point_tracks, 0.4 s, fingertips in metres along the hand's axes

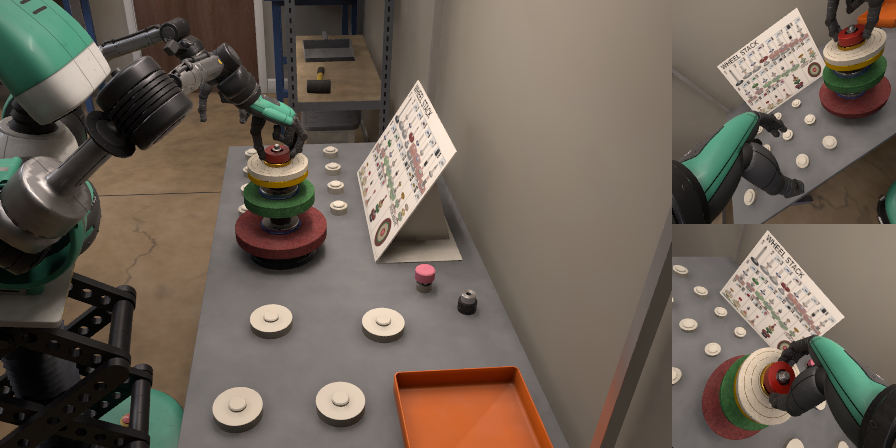R -120 -148 1267, -1 84 54, 95 -16 28, 44, tips 14 17 124, 24 76 125, 6 76 125, -10 43 55, -22 42 50. L -269 -256 1487, -1 92 38, -100 -3 4, 80, tips 15 1 124, 24 -94 125, 6 -95 125, -10 -40 66, -22 -39 59. Base. Camera 1574, 0 -85 -53
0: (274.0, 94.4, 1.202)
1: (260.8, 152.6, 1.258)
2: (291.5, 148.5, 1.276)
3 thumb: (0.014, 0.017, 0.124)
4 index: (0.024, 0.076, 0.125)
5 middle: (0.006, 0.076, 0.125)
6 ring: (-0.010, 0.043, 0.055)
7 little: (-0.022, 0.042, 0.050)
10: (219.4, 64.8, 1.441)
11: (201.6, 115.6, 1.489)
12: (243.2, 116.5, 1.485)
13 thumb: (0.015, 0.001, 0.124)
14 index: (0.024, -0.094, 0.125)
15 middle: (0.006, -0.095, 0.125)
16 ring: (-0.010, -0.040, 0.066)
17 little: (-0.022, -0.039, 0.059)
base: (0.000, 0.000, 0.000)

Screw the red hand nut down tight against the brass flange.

0: (272.9, 93.6, 1.203)
1: (265.6, 147.7, 1.276)
2: (286.5, 152.4, 1.258)
3 thumb: (0.016, 0.029, 0.122)
4 index: (0.023, 0.069, 0.124)
5 middle: (0.006, 0.070, 0.124)
6 ring: (-0.010, 0.043, 0.056)
10: (219.3, 64.7, 1.441)
11: (201.6, 115.5, 1.489)
12: (243.1, 116.5, 1.485)
16 ring: (-0.010, -0.040, 0.065)
17 little: (-0.021, -0.040, 0.060)
